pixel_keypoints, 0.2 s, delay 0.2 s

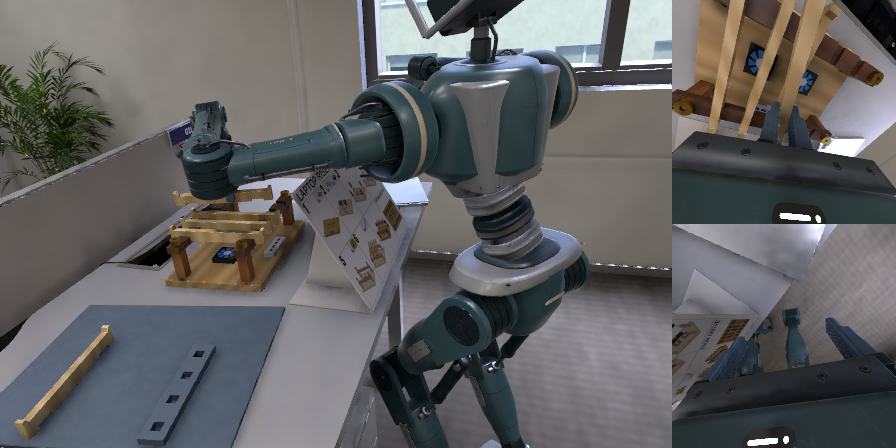R 241 -214 1323, 9 90 43, 82 -31 48, 110. L -261 -74 1194, 10 80 59, 2 -60 80, 13. Base. Camera 605, -9 -90 -43

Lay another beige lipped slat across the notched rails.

R585318500 L400398556414452551411461558
